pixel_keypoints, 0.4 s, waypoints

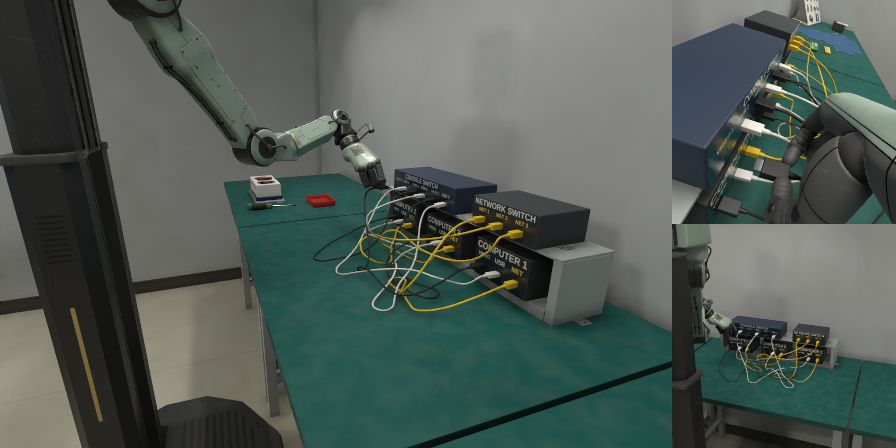R 138 -108 1209, 37 87 32, 24 25 -94, 6, tips 23 39 129, 24 73 130, 8 54 75, -14 52 67. Base. Camera 1211, -2 -95 -30

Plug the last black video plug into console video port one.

R532396502544447498545449506t501506497i501493496m500500500r500500499 B500500500
